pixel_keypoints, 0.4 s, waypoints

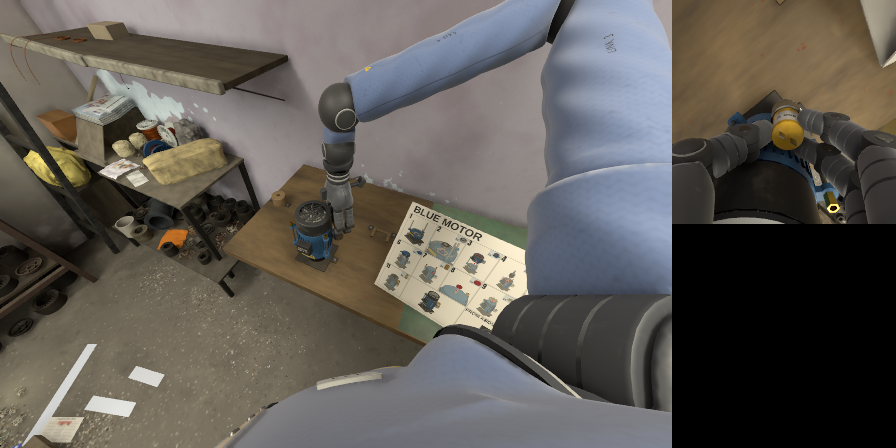R 4 -1 733, -1 67 74, 38 69 -62, 19, tips 0 -21 176, 15 22 177, -15 20 178. Base. Head -20 49. Camera 712, 0 -65 -76

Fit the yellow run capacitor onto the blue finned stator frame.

R501456500499493497503502505t500499500i500501500m500501500 B500500500 E500500
